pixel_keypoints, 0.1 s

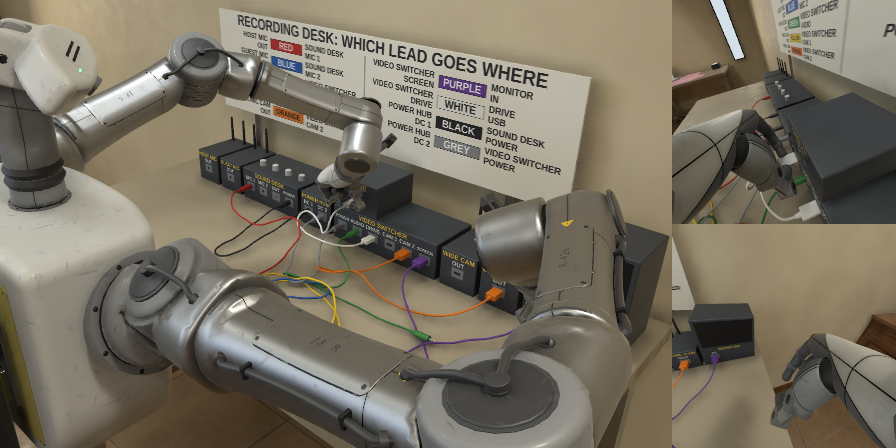R 284 126 894, -6 61 79, 99 -5 11, 10, tips 17 32 122, 18 69 124, 7 47 80, -11 43 71. L 29 -40 1478, 26 70 66, 73 31 -61, 3, tips 18 -37 122, 19 -65 123, 7 -49 68, -11 -46 60. Base. Camera 1609, 0 -89 -45

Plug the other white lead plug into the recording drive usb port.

R743564501703641501722639500t500500500m500500500r500500500 L499408502516472503510469500t505480492i503519490m500500500r500500500 B500500500
